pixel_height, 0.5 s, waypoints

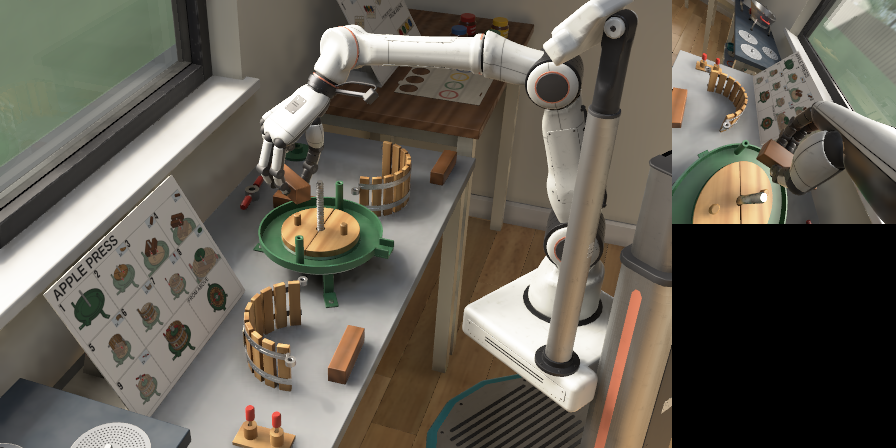R -90 908 1519, -3 100 2, -83 -2 -56, 31, tips 22 41 176, 34 93 177, 9 93 178, -15 61 80, -31 59 72. Base. Camera 1148, 0 56 83, 100 0 0

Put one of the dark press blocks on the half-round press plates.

R319193215499441499485t501512497i499495499m499493497r500500500l501499501 B500500500
